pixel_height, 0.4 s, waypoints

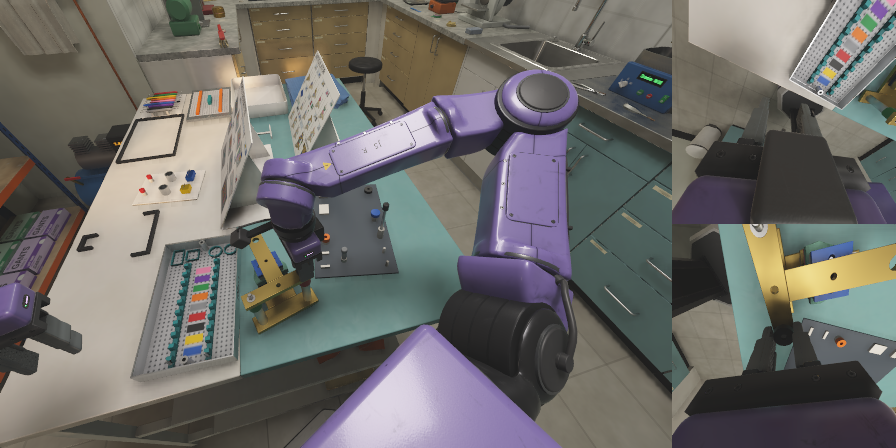R -67 457 284, 0 100 0, -50 0 87, 27. L -402 399 111, 0 100 0, 86 0 51, 42. Base. Head -40 49. Camera 600, 0 75 66, 100 0 0

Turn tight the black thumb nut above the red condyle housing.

R301267143500622500492 L049351201 B500500500 E500500
